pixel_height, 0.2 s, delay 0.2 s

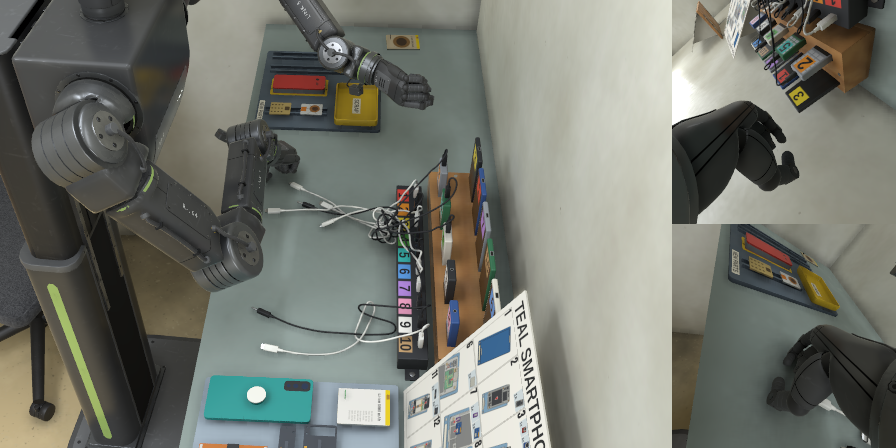R -122 1110 1248, -10 99 8, 63 0 78, 10, tips 15 24 91, 14 55 92, 6 37 58, -9 34 51, -18 34 46. L 192 918 1272, 98 14 12, -12 0 99, 6, tips 14 -26 90, 15 -53 92, 5 -37 62, -9 -34 55, -18 -32 50. Base. Camera 1109, 0 71 71, 100 0 0

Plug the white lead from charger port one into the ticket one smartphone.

R277167024500498500501t500499500i500500500m500500504r500499505l501499504 L433092191500500500501t500500500i500500499m500500500r500500499l501500499 B500500500
